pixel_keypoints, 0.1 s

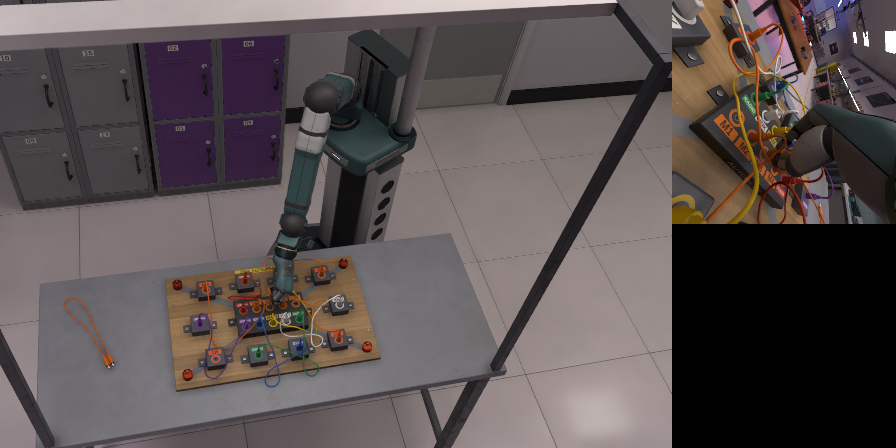R -184 217 2101, -48 65 59, 20 73 -65, 0, tips 16 37 123, 16 58 124, 7 45 62. Base. Camera 1846, 10 -63 -77

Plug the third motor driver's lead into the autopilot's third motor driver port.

R453574500436608500436616500t500510497i502490497m500500501 B500500500
